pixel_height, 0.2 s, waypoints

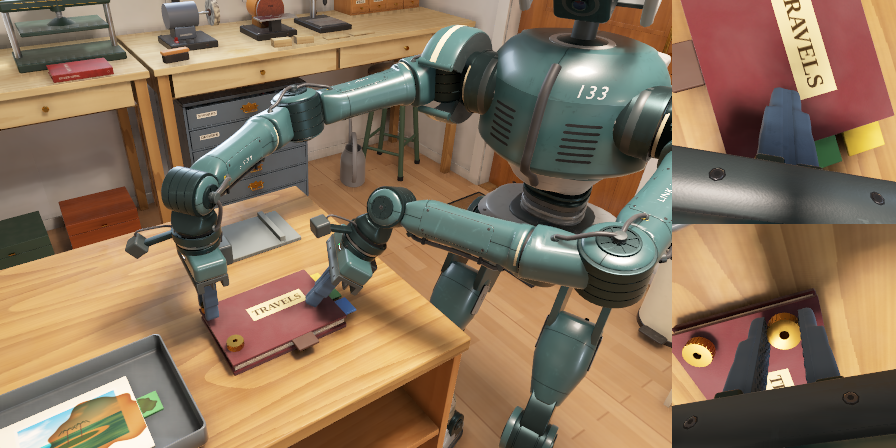R -197 564 621, -1 100 0, -49 -1 87, 24. L -30 576 655, -57 82 -5, -9 0 100, 0. Base. Camera 617, 1 55 84, 100 -1 0

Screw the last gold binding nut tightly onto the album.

R213304050500500500489 L313298038500499499501 B500500500
